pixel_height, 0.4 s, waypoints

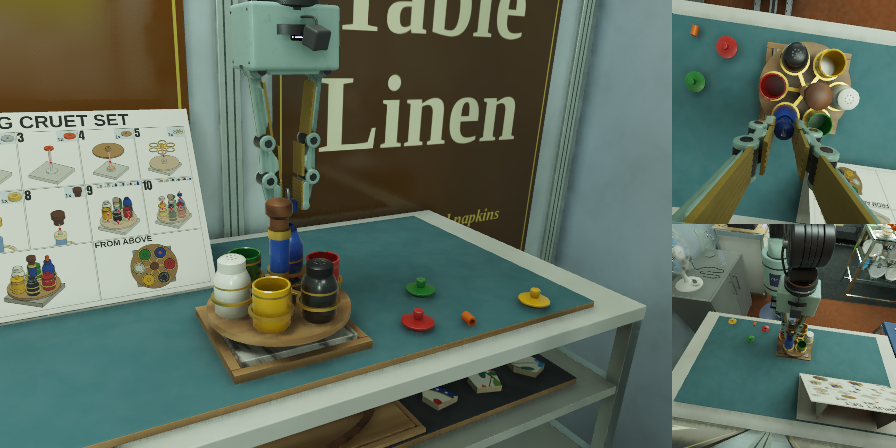R -61 189 703, 2 100 -1, -88 2 -47, 26. Camera 381, 1 32 95, 100 -3 0

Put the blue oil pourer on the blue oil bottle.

R285200179501500502495
